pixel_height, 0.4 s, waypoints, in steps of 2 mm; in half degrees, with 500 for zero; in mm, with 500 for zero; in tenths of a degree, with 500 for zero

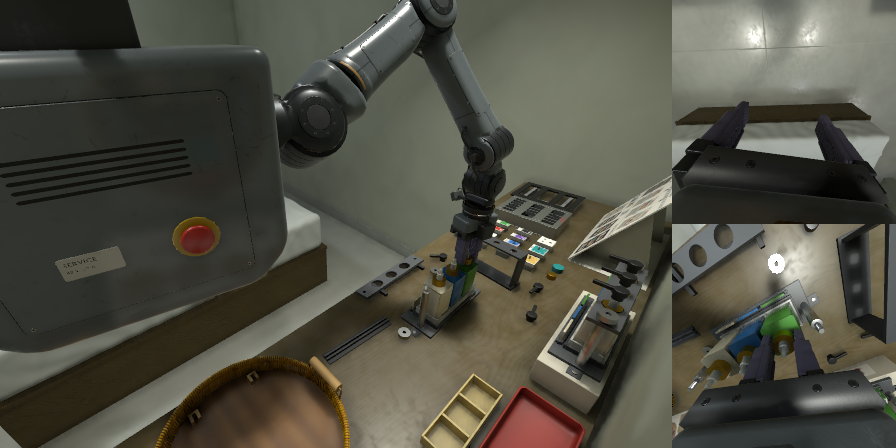R 326 489 660, 0 100 0, 91 0 40, 29. L -487 502 785, 0 100 0, -88 0 -48, 94. Base. Camera 1423, -1 51 86, 100 1 0

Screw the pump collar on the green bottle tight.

R465255467500602500471 L170236460 B500500500
